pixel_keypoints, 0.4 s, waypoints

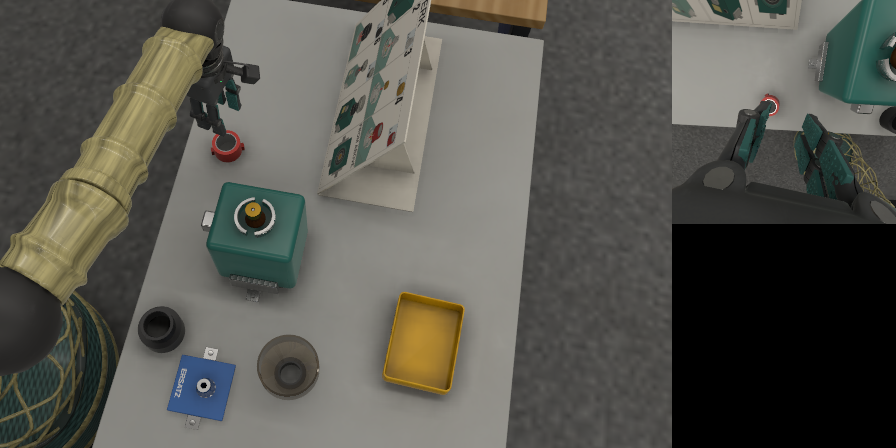R -202 -194 1221, 1 38 92, -41 84 -34, 44. Camera 1275, 0 -39 -92

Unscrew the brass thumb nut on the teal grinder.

R385331450412373452381404457
